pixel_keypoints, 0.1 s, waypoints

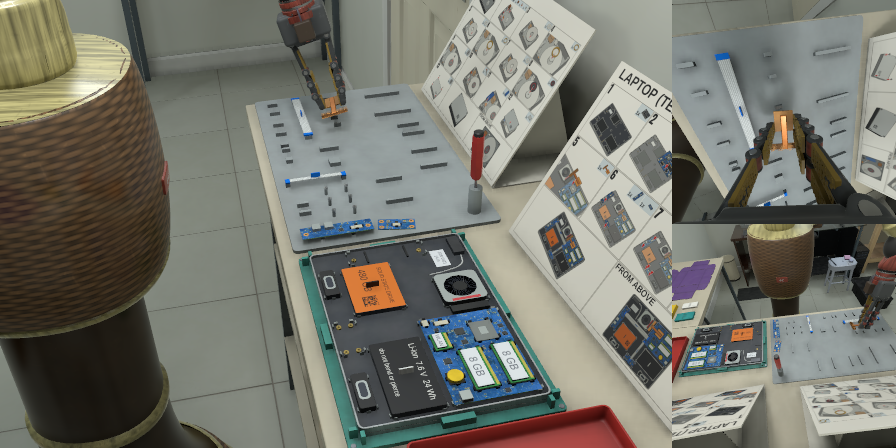R -12 -253 1477, 32 83 47, 95 -29 -13, 29. Camera 1539, -5 -83 -56

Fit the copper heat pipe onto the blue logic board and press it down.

R492237430499335429520321440
